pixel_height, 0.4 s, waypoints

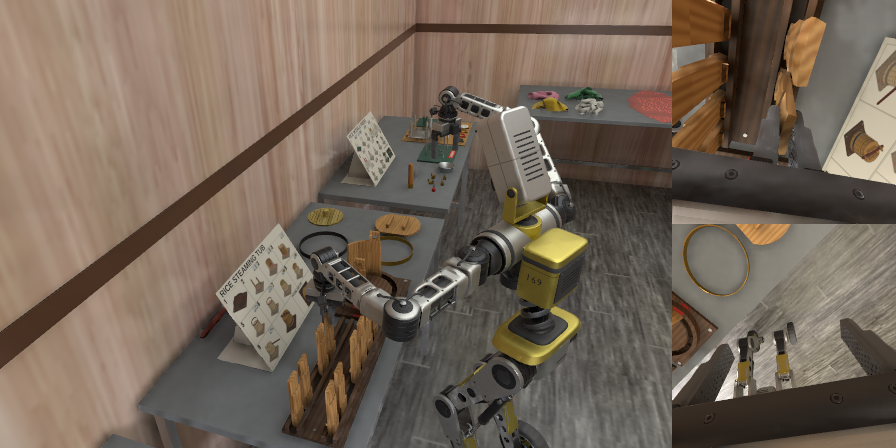R 381 715 1773, 0 100 0, 77 0 64, 110. L -63 968 1136, 0 100 0, -94 0 34, 10. Base. Camera 1117, -2 50 87, 100 4 0

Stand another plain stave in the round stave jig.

R444150402 L326309181500499500490
